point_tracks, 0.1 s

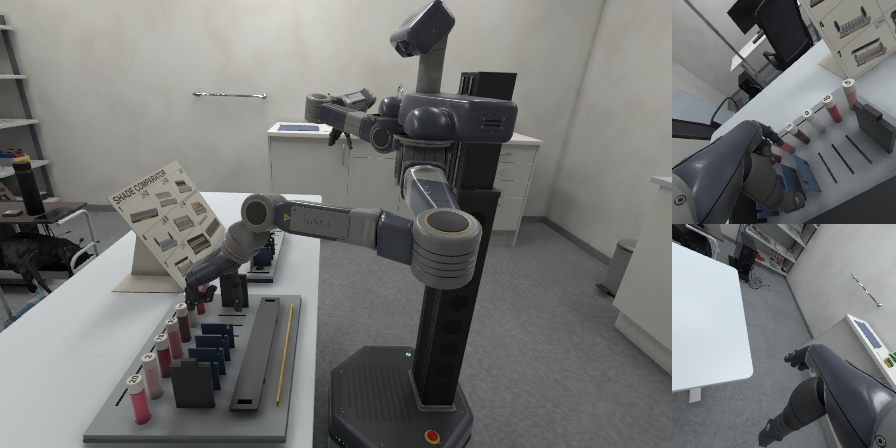R 20 -360 1611, -4 92 38, -78 -27 57, 96, tips 15 -12 123, 21 106 124, 4 106 125, -13 107 122, -28 104 102. L -242 163 702, -4 92 38, 100 3 4, 52, tips 15 -1 124, 15 -93 125, 6 -44 74, -10 -40 66, -21 -39 60. Base. Camera 550, 4 -92 -38
0: (340.5, 116.8, 1.566)
1: (349.5, 146.0, 1.579)
2: (329.6, 142.4, 1.644)
3: (0.015, -0.012, 0.123)
4: (0.021, 0.106, 0.124)
5: (0.004, 0.106, 0.125)
6: (-0.013, 0.107, 0.122)
7: (-0.028, 0.104, 0.102)
10: (207.1, 250.9, 0.656)
11: (231.4, 305.2, 0.703)
12: (194.8, 304.6, 0.700)
13: (0.015, -0.001, 0.124)
14: (0.015, -0.093, 0.125)
15: (0.006, -0.044, 0.074)
16: (-0.010, -0.040, 0.066)
17: (-0.021, -0.039, 0.060)
base: (0.000, 0.000, 0.000)

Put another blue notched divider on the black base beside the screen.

0: (340.6, 116.8, 1.566)
1: (349.6, 146.0, 1.579)
2: (329.6, 142.4, 1.645)
10: (207.5, 252.5, 0.658)
11: (231.7, 306.6, 0.705)
12: (195.1, 306.0, 0.702)
